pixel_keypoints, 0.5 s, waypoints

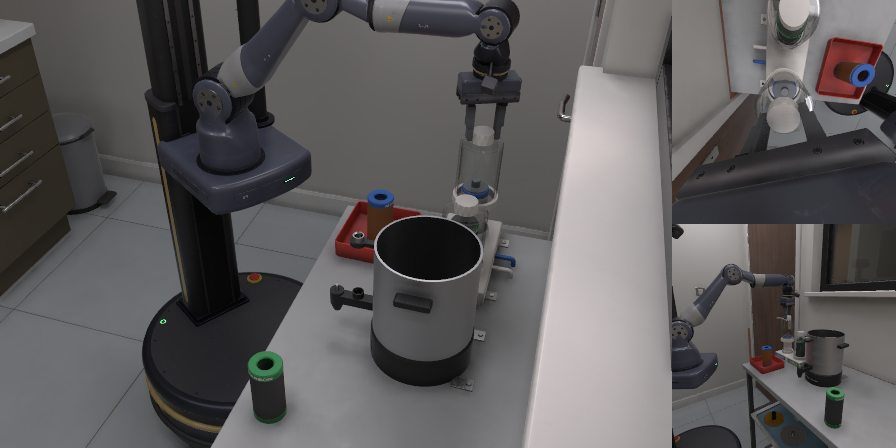R 288 -179 1403, 1 82 58, -100 5 -6, 43. Base. Camera 957, -1 -81 -59

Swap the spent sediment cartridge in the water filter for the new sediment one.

R648316523655396522628400521 B500500500
